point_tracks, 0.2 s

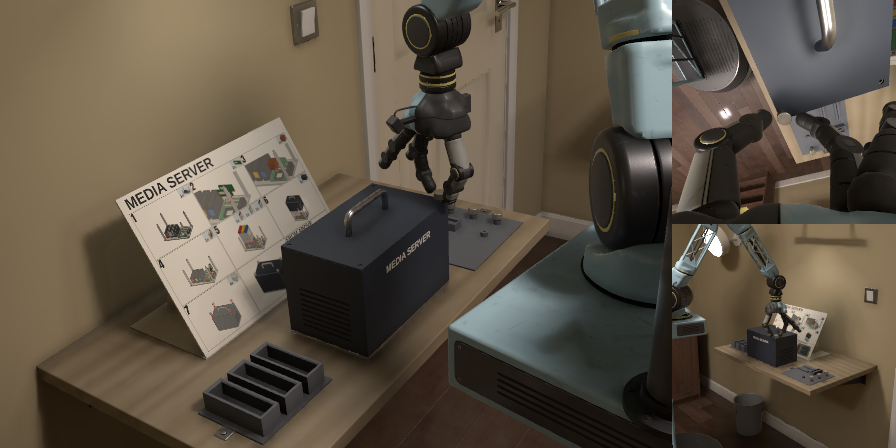R 180 -66 1383, 8 89 46, -51 -36 78, 32, tips 0 -28 175, 30 124 157, 0 26 178, -30 125 157. Base. Camera 796, -8 -88 -46
0: (437.3, 119.3, 1.328)
1: (447.8, 189.6, 1.362)
2: (429.6, 180.1, 1.403)
3: (0.000, -0.028, 0.175)
4: (0.030, 0.124, 0.157)
5: (0.000, 0.026, 0.178)
6: (-0.030, 0.125, 0.157)
base: (0.000, 0.000, 0.000)

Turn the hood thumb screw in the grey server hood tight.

0: (437.6, 119.1, 1.329)
1: (452.4, 187.3, 1.370)
2: (425.7, 181.8, 1.398)
4: (0.030, 0.124, 0.158)
5: (0.000, 0.027, 0.178)
6: (-0.030, 0.124, 0.157)
